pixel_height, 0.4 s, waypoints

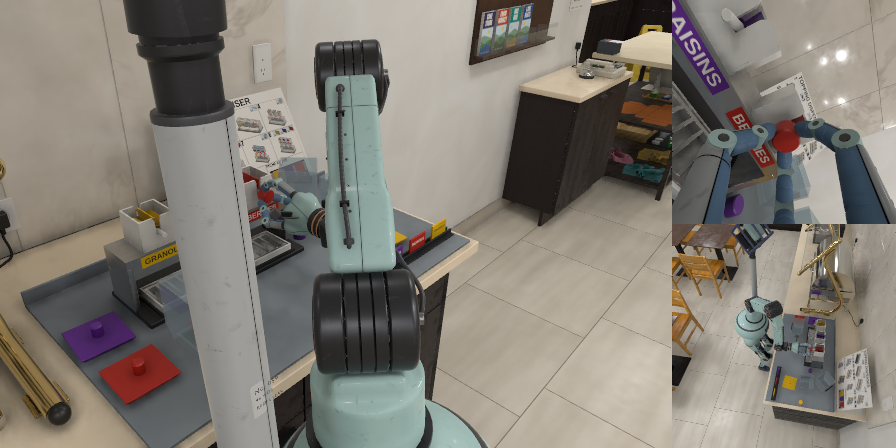R -144 528 1070, -74 -2 67, 55 -60 58, 24, tips 0 -18 145, 19 11 146, -18 11 145. Base. Camera 698, 1 49 87, 100 -1 0

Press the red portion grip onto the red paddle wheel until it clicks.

R266196171471500526485t501526484i465479473m533482476 B500501500
